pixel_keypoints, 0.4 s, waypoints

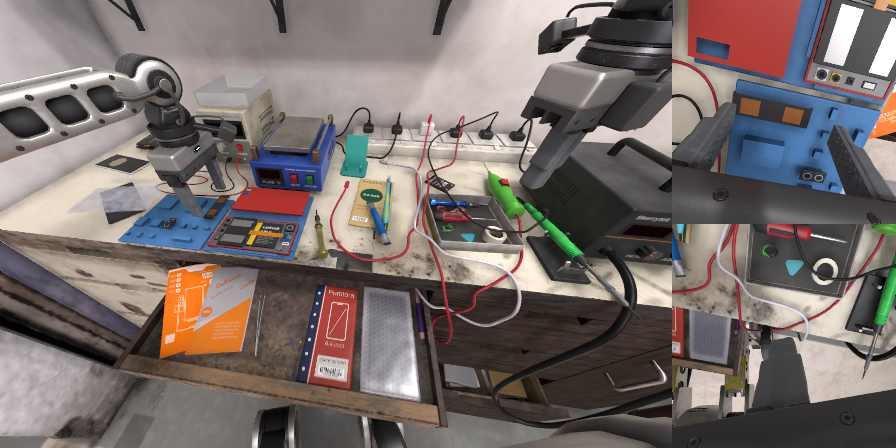R 257 -61 289, 0 71 71, 95 -22 22, 0. L -267 -58 469, 0 71 70, -13 69 -71, 81. Base. Head -8 45. Camera 432, 0 -71 -71

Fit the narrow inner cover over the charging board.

R779261500689431498703426502 L342374531356477529381435524 B500500500
